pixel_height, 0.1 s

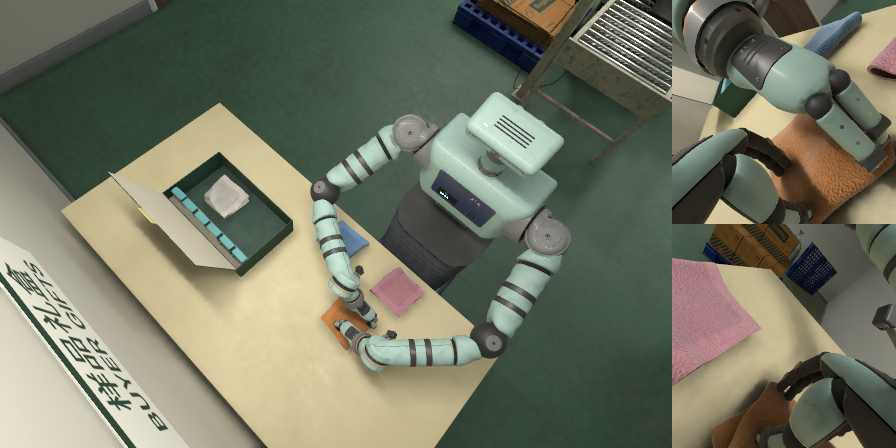R 180 1225 231, 0 100 0, 73 0 -69, 41, tips 13 13 104, 18 66 105, 3 66 105. L 127 1226 175, 0 100 0, 73 0 -69, 40, tips 12 -13 104, 18 -65 105, 4 -66 105. Base. Camera 1257, 7 91 41, 100 -7 0

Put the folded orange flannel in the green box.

R363314030500500500499t500500500i500499500m500500500 L346332030500500500499t500499500i500500500m500501500 B500500500
